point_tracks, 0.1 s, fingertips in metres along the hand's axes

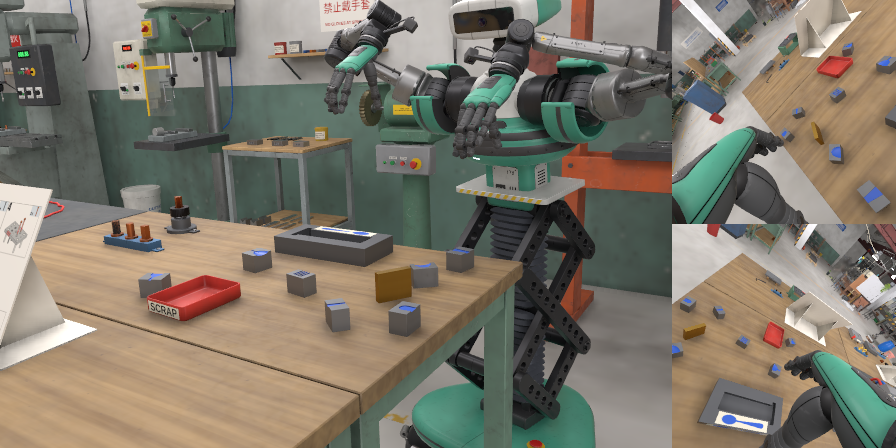R 52 -268 1455, 5 97 25, -76 20 -62, 96, tips 15 -12 123, 21 106 124, 4 106 125, -13 107 122, -28 104 102. L 273 -148 1224, 5 97 25, 76 -20 62, 96, tips 15 12 123, 21 -106 124, 4 -106 125, -13 -107 122, -28 -104 102. Base. Camera 444, -5 -97 -25
0: (355.6, 50.3, 1.425)
1: (376.4, 102.7, 1.491)
2: (338.7, 107.1, 1.419)
3 thumb: (0.015, -0.012, 0.123)
4 index: (0.021, 0.106, 0.124)
5 middle: (0.004, 0.106, 0.125)
6 ring: (-0.013, 0.107, 0.122)
7 little: (-0.028, 0.104, 0.102)
10: (477.8, 81.6, 1.194)
11: (496.2, 142.1, 1.259)
12: (458.3, 149.7, 1.188)
13 thumb: (0.015, 0.012, 0.123)
14 index: (0.021, -0.106, 0.124)
15 middle: (0.004, -0.106, 0.125)
16 ring: (-0.013, -0.107, 0.122)
17 little: (-0.028, -0.104, 0.102)
base: (0.000, 0.000, 0.000)

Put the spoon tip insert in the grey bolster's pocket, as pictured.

0: (356.2, 50.1, 1.424)
1: (376.9, 102.7, 1.489)
2: (339.2, 107.0, 1.418)
10: (478.6, 81.8, 1.193)
11: (496.9, 142.4, 1.258)
12: (459.0, 150.0, 1.187)
base: (0.011, -0.039, 0.051)
